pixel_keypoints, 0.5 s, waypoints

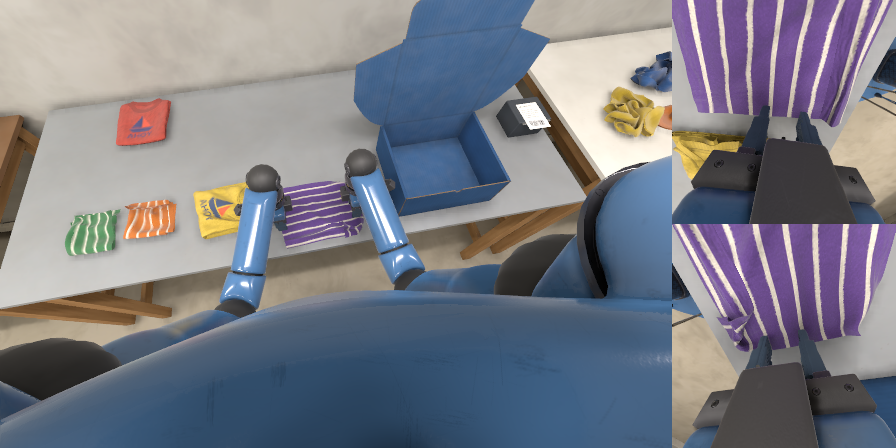R 59 -53 859, 0 40 91, -19 -90 40, 40. L -169 -12 842, 1 40 91, 18 90 -40, 40. Base. Camera 1594, 0 -40 -92

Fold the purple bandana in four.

R520447519520488517516463516 L442471513451511512448486511 B500500500
